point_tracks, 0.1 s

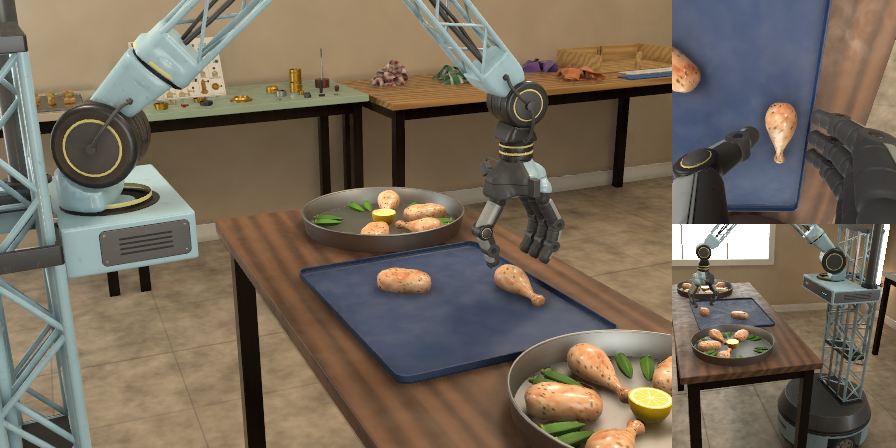R 328 49 1500, 6 94 33, 93 -18 34, 66, tips 0 -46 176, 30 43 178, 0 43 178, -30 43 178. Base. Camera 604, -3 -95 -31
0: (514.5, 187.3, 1.461)
1: (493.6, 254.1, 1.486)
2: (533.3, 245.4, 1.515)
3: (0.000, -0.046, 0.176)
4: (0.030, 0.043, 0.178)
5: (0.000, 0.043, 0.178)
6: (-0.030, 0.043, 0.178)
base: (0.000, 0.000, 0.000)

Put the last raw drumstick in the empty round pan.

0: (513.4, 194.4, 1.465)
1: (492.4, 261.0, 1.490)
2: (532.2, 252.1, 1.519)
4: (0.030, 0.044, 0.177)
5: (0.000, 0.044, 0.178)
6: (-0.030, 0.044, 0.178)
